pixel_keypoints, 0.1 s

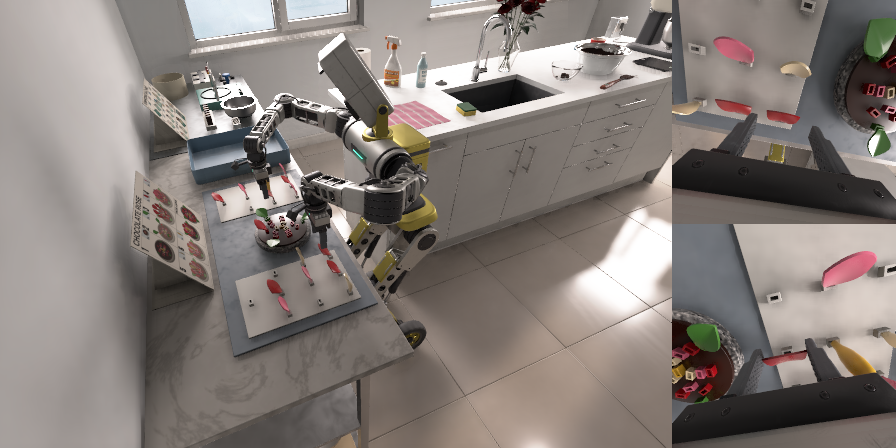R -290 -131 1430, 5 76 65, -38 -59 72, 58. L -54 42 1151, 5 76 65, -37 -59 72, 72. Base. Camera 895, -5 -76 -65

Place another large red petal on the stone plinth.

R422411498430456501425444495 L479474500 B500500500
